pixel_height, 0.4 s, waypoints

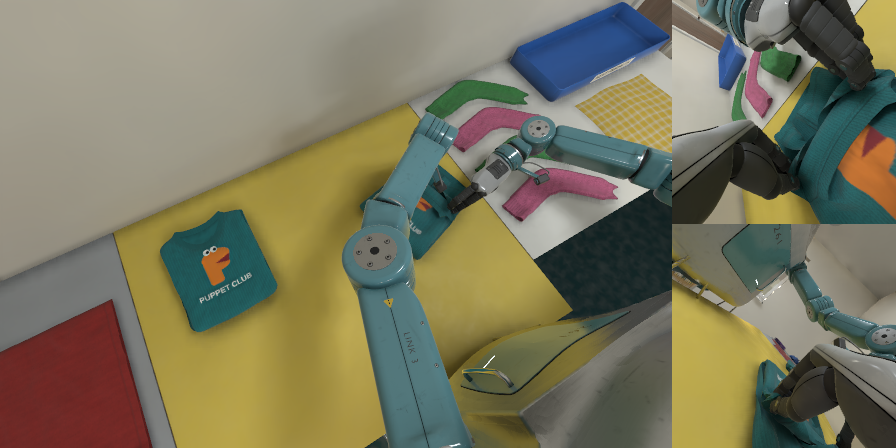R 289 682 324, -48 83 -27, -63 -54 -55, 2, tips 12 36 125, 17 53 126, 4 53 126. L 189 683 436, -37 92 8, -73 -24 -64, 0, tips 14 -34 125, 21 -48 125, 5 -49 125. Base. Camera 722, 0 92 38, 100 0 0

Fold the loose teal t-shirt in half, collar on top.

R457206040500500500498t505525490i502483493m501491495 L410165040500500500500t504475491i499513494m500505497 B500500500
